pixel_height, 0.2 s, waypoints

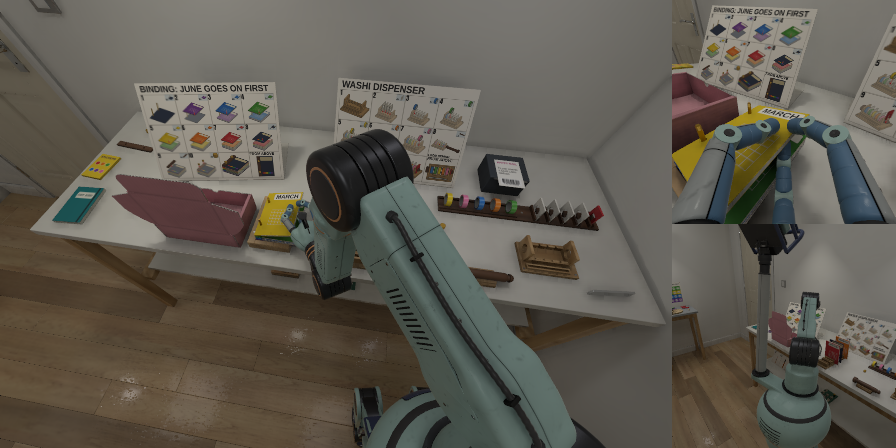R -112 632 477, -41 12 91, 85 41 33, 16, tips 0 -14 146, 12 6 146, -18 10 147. Base. Head 0 56. Camera 726, 0 83 56, 100 0 0

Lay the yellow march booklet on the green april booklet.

R301210095500500500509t500495501i505503501m497502500 B500500500 E500500
